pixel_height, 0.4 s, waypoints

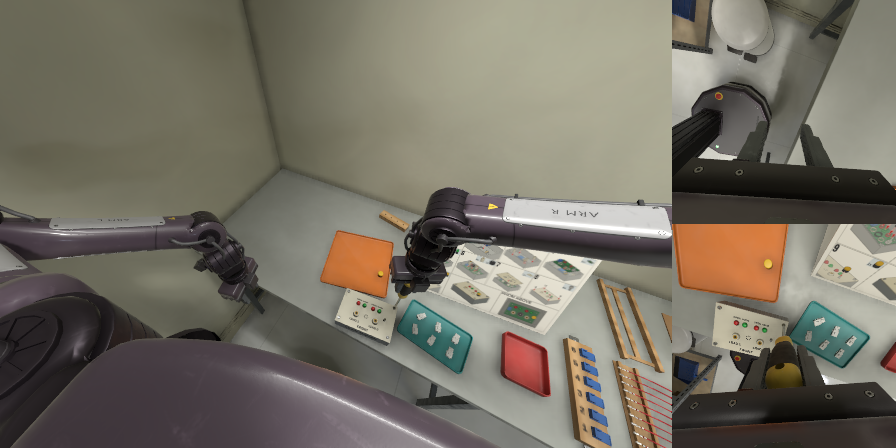R 182 552 241, 0 100 0, 100 0 -2, 33. L -260 653 271, 0 100 0, 23 0 97, 42. Base. Head 20 50. Camera 756, 0 77 64, 100 0 0

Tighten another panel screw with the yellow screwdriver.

R405287203500605500468 L249291103 B500500500
